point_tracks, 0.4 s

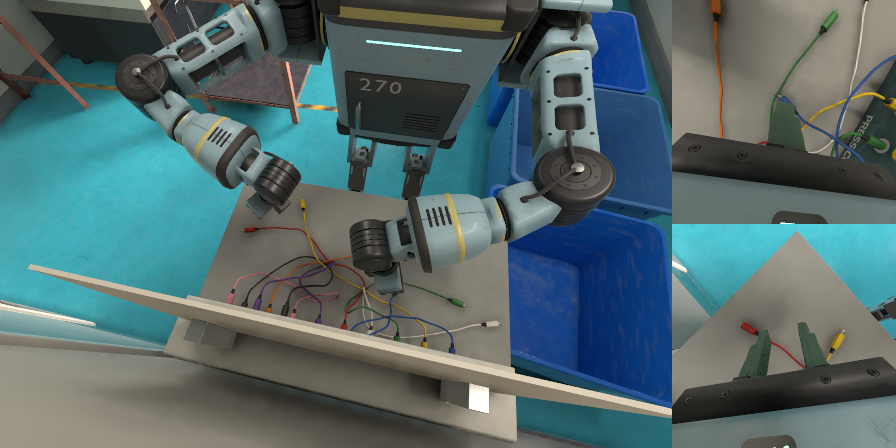R -175 -55 781, -30 12 94, 67 -68 30, 35. L 141 122 697, 39 41 83, 3 89 -46, 0. Base. Camera 765, -3 -43 -90
0: (271.8, 191.2, 0.668)
1: (258.7, 208.8, 0.773)
2: (274.6, 194.6, 0.790)
10: (382.8, 260.0, 0.598)
11: (397.1, 280.4, 0.693)
12: (396.0, 271.9, 0.702)
base: (0.000, 0.000, 0.000)

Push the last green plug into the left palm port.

0: (292.1, 190.1, 0.690)
1: (279.8, 201.7, 0.802)
2: (298.5, 192.2, 0.813)
10: (386.4, 272.5, 0.601)
11: (398.2, 285.2, 0.703)
12: (394.6, 277.3, 0.712)
